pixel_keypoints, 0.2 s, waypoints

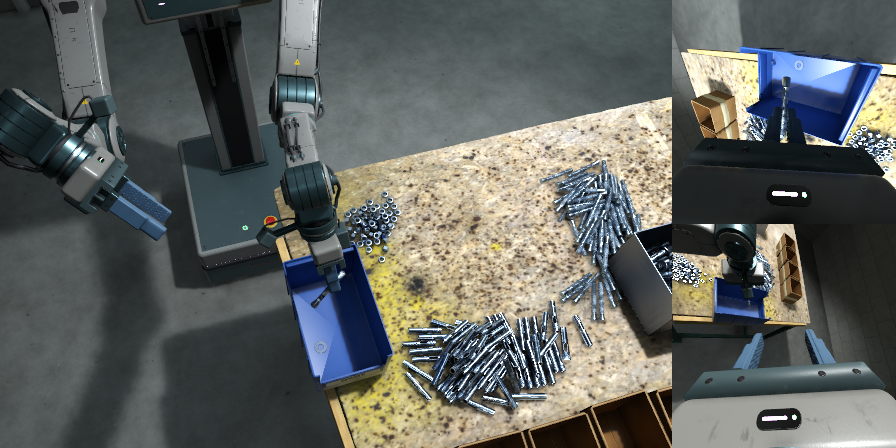R -246 -4 799, 73 59 35, 17 34 -93, 60. L -6 104 1026, 18 78 60, -25 -56 79, 8. Camera 1999, 0 -50 -87

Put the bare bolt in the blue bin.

R246414501325480500319509500 L484520511496591507499602513
